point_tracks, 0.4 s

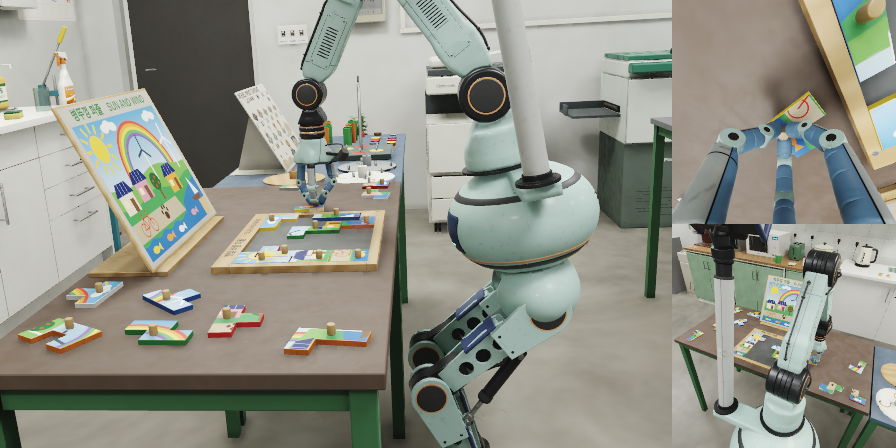R -48 -58 1704, 5 96 26, -93 14 -35, 7, tips 0 -12 146, 9 5 146, -10 7 146. Base. Camera 402, -6 -97 -26
0: (312.0, 148.9, 1.673)
1: (320.3, 198.0, 1.709)
2: (309.8, 199.5, 1.700)
3: (0.000, -0.012, 0.146)
4: (0.009, 0.005, 0.146)
5: (-0.010, 0.007, 0.146)
base: (0.000, 0.000, 0.000)

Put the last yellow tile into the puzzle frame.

0: (311.6, 135.5, 1.664)
1: (318.5, 185.4, 1.698)
2: (310.6, 186.4, 1.691)
3: (0.000, -0.001, 0.141)
4: (-0.003, -0.002, 0.138)
5: (0.004, -0.003, 0.137)
